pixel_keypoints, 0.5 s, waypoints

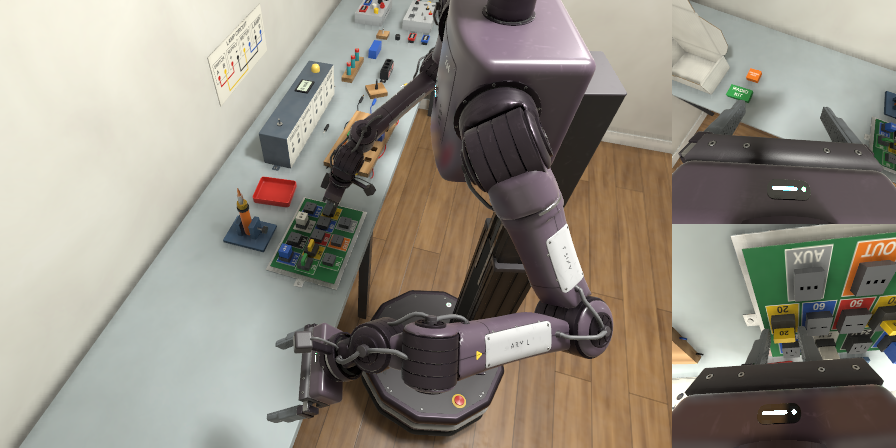R -18 -56 1347, -25 53 81, -32 74 -59, 39. L -91 254 738, -73 41 54, 3 -78 63, 110. Base. Camera 1051, -3 -63 -77

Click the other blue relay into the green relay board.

R506411484500437488492460485 B500500500
